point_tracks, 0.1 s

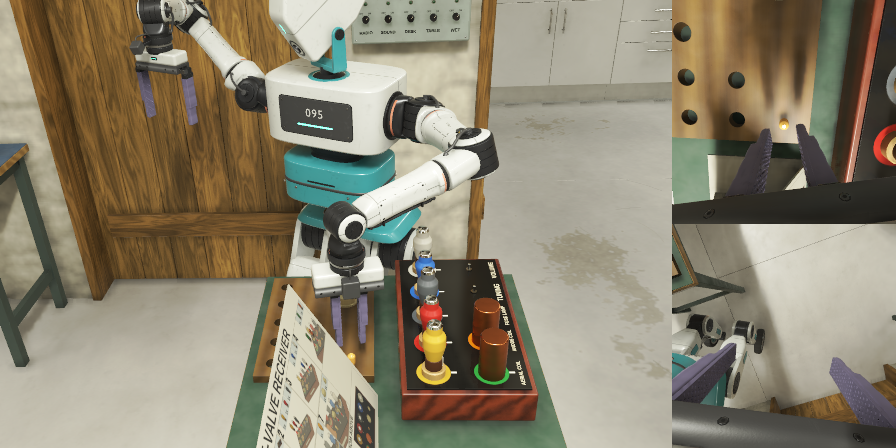R -416 -275 1684, 5 87 50, -87 -21 45, 128. L 28 220 1303, 5 87 50, 99 -12 11, 34. Base. Camera 1724, -5 -87 -50
0: (162.3, 67.8, 1.625)
1: (193.2, 118.5, 1.651)
2: (148.8, 110.5, 1.718)
10: (346.9, 285.4, 1.243)
11: (363.0, 333.6, 1.306)
12: (335.8, 337.5, 1.300)
base: (0.000, 0.000, 0.000)

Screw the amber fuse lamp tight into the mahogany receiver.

0: (162.3, 67.7, 1.625)
1: (193.3, 118.5, 1.652)
2: (148.8, 110.4, 1.718)
10: (347.6, 293.6, 1.253)
11: (363.3, 341.3, 1.315)
12: (336.3, 345.1, 1.309)
